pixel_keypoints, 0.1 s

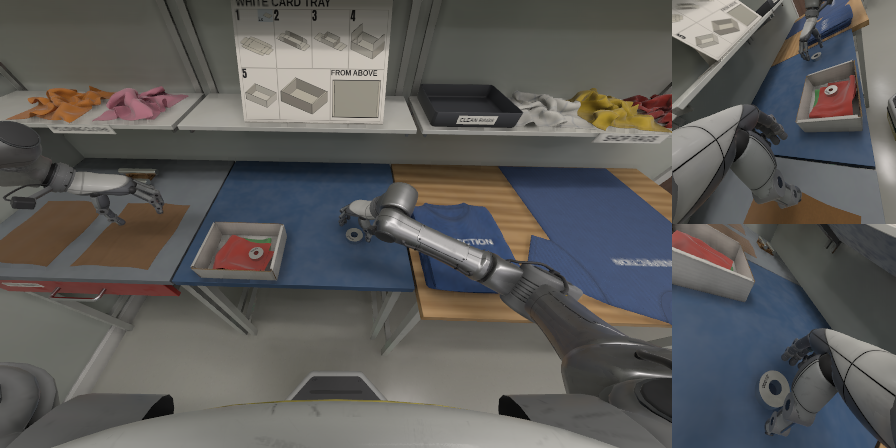R 63 21 748, -2 63 78, -71 -56 43, 90, tips 10 -2 134, 25 103 136, 7 104 136, -11 105 131. L -540 -25 616, 0 64 77, -82 44 -37, 75, tips 11 -6 134, 25 -96 135, 7 -97 135, -11 -97 132. Base. Head 0 50. Camera 629, 0 -64 -77

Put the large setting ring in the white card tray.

R521472504529522507507497501t500500500i500499500m500500500r500500500 L270434500286495502321475497t500500500i500500500m500500500r500500500 B500500500 E500500
